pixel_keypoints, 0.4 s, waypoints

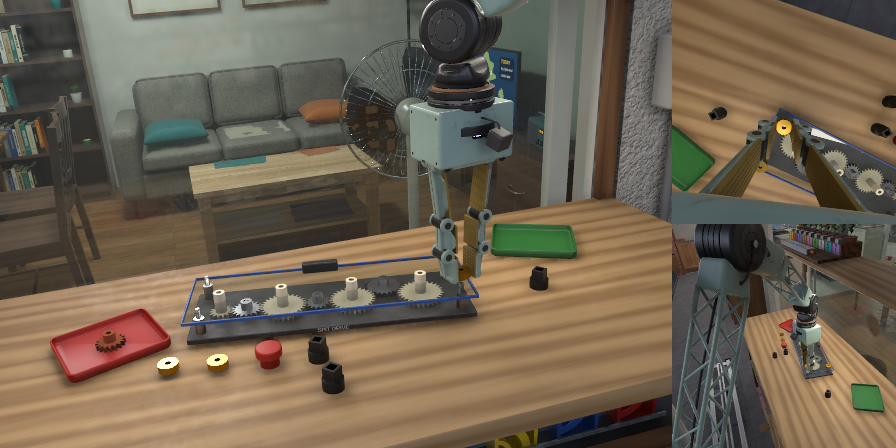R 187 57 938, 7 93 37, -91 21 -35, 27. Base. Camera 495, -7 -93 -36

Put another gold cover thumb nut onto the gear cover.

R624443501629554496618559506 B500500500
